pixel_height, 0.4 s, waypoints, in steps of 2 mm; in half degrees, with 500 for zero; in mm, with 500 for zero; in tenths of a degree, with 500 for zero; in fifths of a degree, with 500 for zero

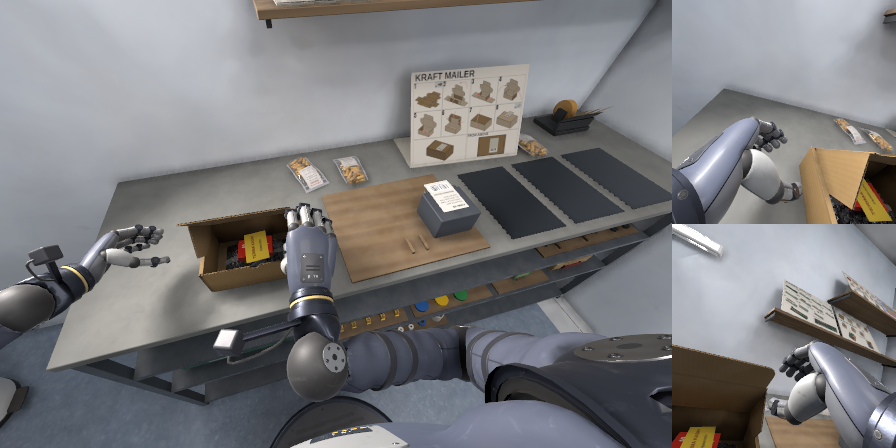R -80 365 285, -32 53 78, 17 -78 60, 41, tips 15 19 124, 21 75 125, 4 75 125, -13 75 122, -28 78 109. L -394 483 339, 68 57 46, 52 6 -85, 63, tips 15 -8 125, 21 -86 126, 4 -86 125, -12 -86 122, -28 -88 109. Base. Head -16 50. Camera 1421, 0 77 64, 100 0 0

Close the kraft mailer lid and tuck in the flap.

R194236541515481467499t500500500i500500500m500500500r500499500l500500500 L170235462496552500499t500500500i500500500m500500500r500500500l500501500 B500500500 E500500
